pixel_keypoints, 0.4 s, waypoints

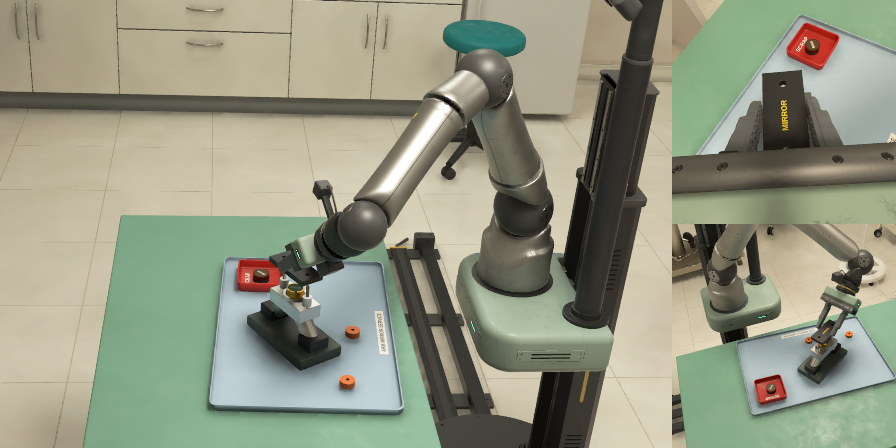R -68 65 1854, -49 28 83, 80 -24 55, 43. Camera 1106, 6 -88 -47

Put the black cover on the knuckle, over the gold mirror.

R494528502449561503473549500
